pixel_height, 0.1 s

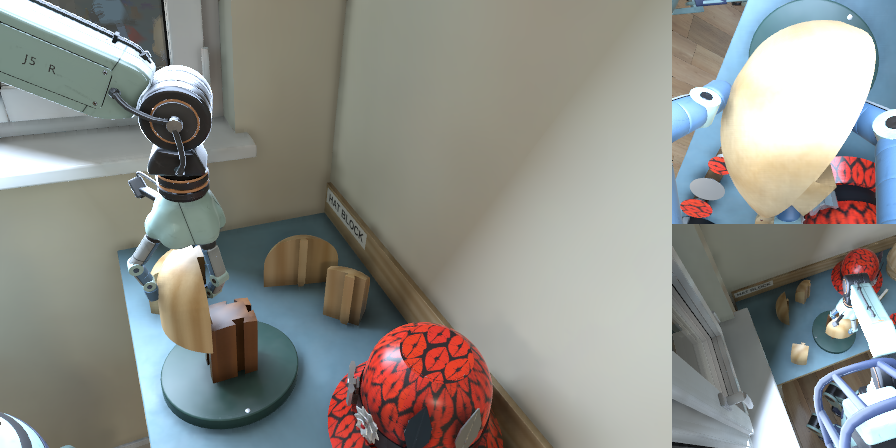R -157 470 503, -2 100 -1, 91 3 42, 48, tips 0 -47 147, 23 15 144, -17 15 144. Base. Camera 685, 5 57 82, 100 -9 0

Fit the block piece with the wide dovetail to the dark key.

R190284212500500500485t500532492i501483496m502478493 B500500500
